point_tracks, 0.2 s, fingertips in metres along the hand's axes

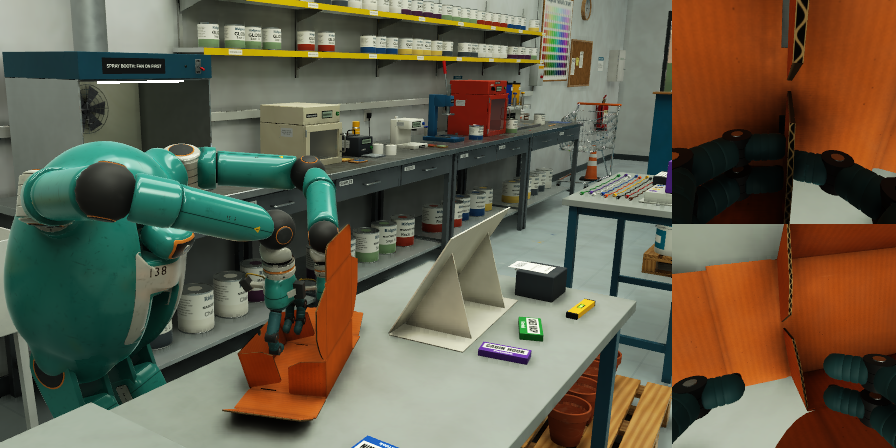R -95 225 1299, 6 92 39, 30 -39 87, 49, tips 0 -34 131, 12 33 132, -12 33 132. L -1 256 1561, 11 97 20, 25 -22 94, 0, tips 0 10 128, 12 -6 129, -12 -6 129. Base. Camera 1438, 1 -97 -23
0: (279.8, 285.2, 1.252)
1: (278.6, 350.6, 1.268)
2: (291.7, 331.0, 1.329)
3 thumb: (0.000, -0.034, 0.131)
4 index: (0.012, 0.033, 0.132)
5 middle: (-0.012, 0.033, 0.132)
10: (328.6, 284.5, 1.538)
11: (335.6, 332.6, 1.571)
12: (333.4, 335.9, 1.552)
13 thumb: (0.000, 0.010, 0.128)
14 index: (0.012, -0.006, 0.129)
15 middle: (-0.012, -0.006, 0.129)
base: (0.000, 0.000, 0.000)

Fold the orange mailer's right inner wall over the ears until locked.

0: (268.6, 298.0, 1.197)
1: (269.1, 364.3, 1.223)
2: (282.2, 340.8, 1.282)
10: (328.0, 288.8, 1.541)
11: (334.4, 336.7, 1.575)
12: (332.3, 340.0, 1.556)
13 thumb: (0.000, -0.002, 0.121)
14 index: (0.012, 0.004, 0.125)
15 middle: (-0.012, 0.003, 0.125)
